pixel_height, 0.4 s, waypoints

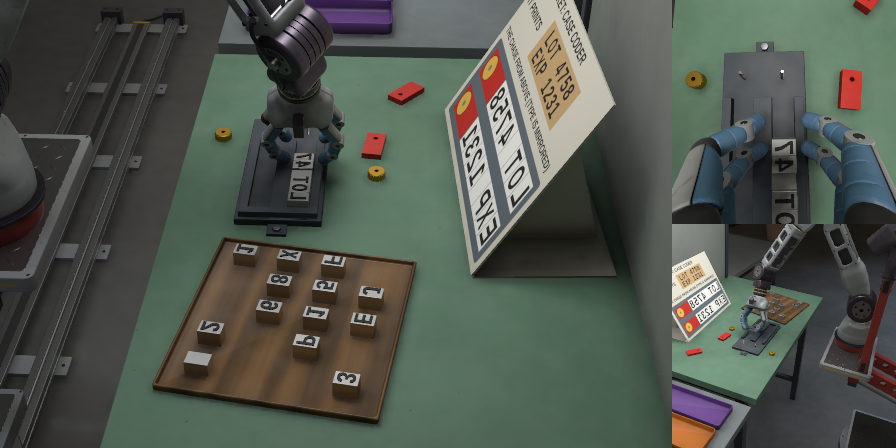R -51 881 1356, 2 91 42, 100 0 -5, 39, tips 18 -28 146, 18 27 147, -18 28 146, -18 -28 147. Camera 927, 0 60 80, 100 1 0

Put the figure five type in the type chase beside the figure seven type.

R305136082500502500501t500500500i500500499m500500500r500500500
